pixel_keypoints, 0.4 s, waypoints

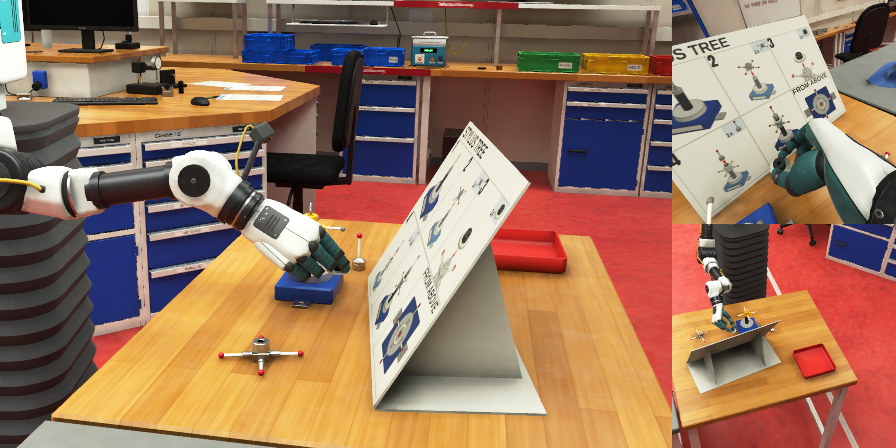R 1 54 1089, 59 53 61, 59 23 -77, 8, tips 15 30 124, 16 60 126, 7 44 65, -10 42 57, -22 41 52. Base. Camera 437, 2 -96 -28

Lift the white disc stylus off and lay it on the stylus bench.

R446563515496623510504630515t500507498i501493498m500500500r500500500l500499501 B500500500
